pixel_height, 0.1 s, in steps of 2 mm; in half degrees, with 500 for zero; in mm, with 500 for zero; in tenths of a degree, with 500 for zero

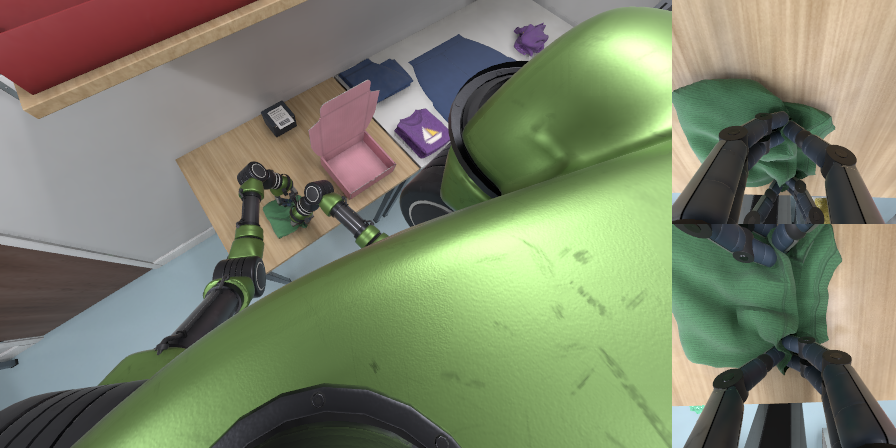R -139 870 301, -12 99 8, 82 5 57, 0, tips 0 -7 146, 12 6 148, -12 7 148. L -199 869 387, 5 99 -11, 87 1 50, 0, tips 0 8 146, 12 -4 147, -12 -5 147. Base. Camera 1700, 0 95 31, 100 0 0

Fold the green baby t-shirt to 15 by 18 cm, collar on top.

R301220416t500528483i500478488m500477488 L287200416500500499500t500474485i500521489m500521489 B500500500
